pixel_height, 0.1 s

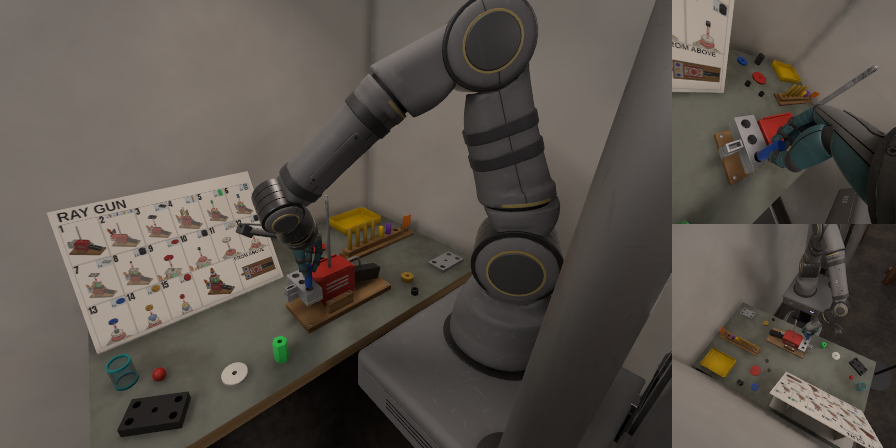R -65 360 525, -4 100 4, 40 -2 92, 9, tips 12 27 104, 20 49 105, 5 47 105. Base. Camera 507, -1 45 89, 100 3 0

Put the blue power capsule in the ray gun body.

R308270140500500500491t501507498i499494498m500498499 B500500500
